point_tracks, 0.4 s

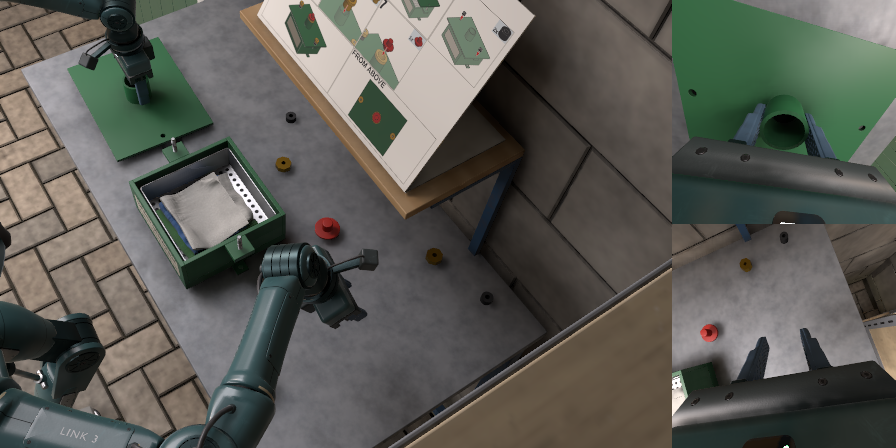R 23 119 1141, 40 30 87, 43 77 -46, 45. L -406 -277 1494, -6 53 84, -51 -74 43, 52. Base. Camera 1173, 6 -53 -84
0: (317.8, 281.5, 1.037)
1: (340.9, 282.2, 1.156)
2: (359.1, 316.1, 1.126)
10: (126.0, 44.3, 1.393)
11: (129.9, 76.2, 1.509)
12: (143.8, 99.3, 1.478)
base: (0.000, 0.000, 0.000)

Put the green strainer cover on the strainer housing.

0: (317.6, 282.0, 1.036)
1: (340.8, 282.6, 1.155)
2: (359.0, 316.6, 1.125)
10: (119.0, 16.1, 1.325)
11: (125.2, 53.5, 1.439)
12: (137.6, 73.9, 1.412)
